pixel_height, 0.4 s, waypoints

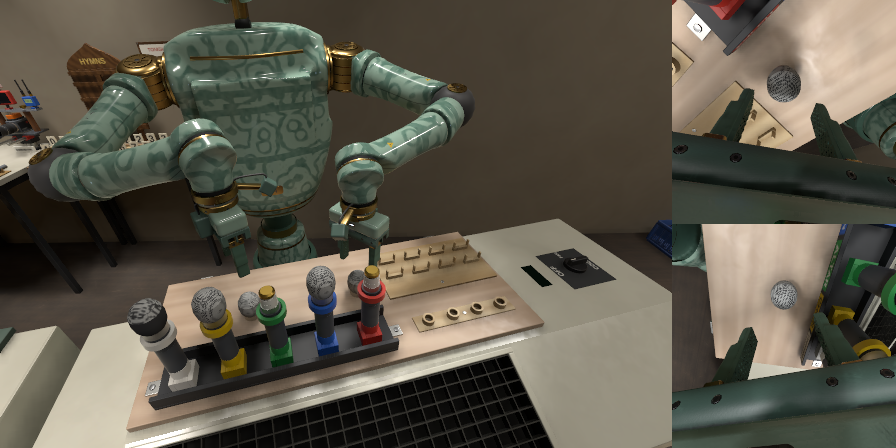R -201 369 418, -1 100 0, 60 0 -80, 63. L 31 431 476, 0 100 1, -78 -1 63, 63. Base. Camera 523, -2 58 82, 100 4 0

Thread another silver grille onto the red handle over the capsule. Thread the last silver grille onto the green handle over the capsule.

R245290068500466500500 L357267068499496500500 B500500500
